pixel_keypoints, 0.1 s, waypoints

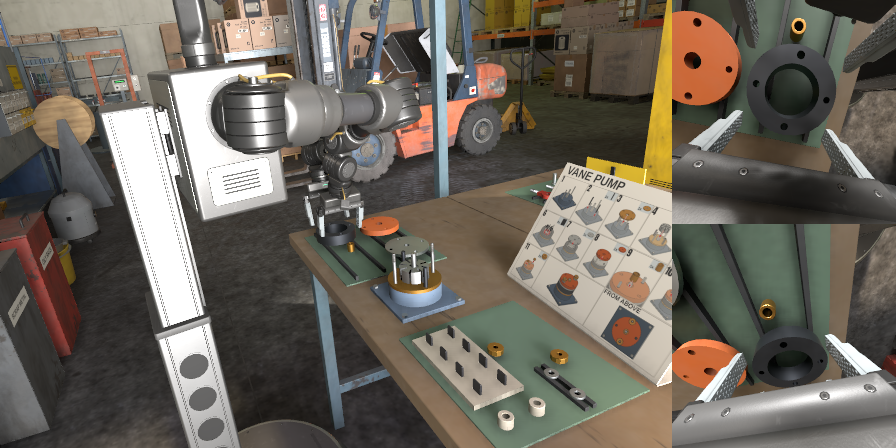R 14 10 1370, 2 82 57, -93 22 -29, 110. L -21 -21 1460, 20 97 14, -93 23 -30, 110. Base. Camera 575, -11 -92 -37

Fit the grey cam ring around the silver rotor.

R503453500523497500483511500 L485434499473496499511482500 B500500500
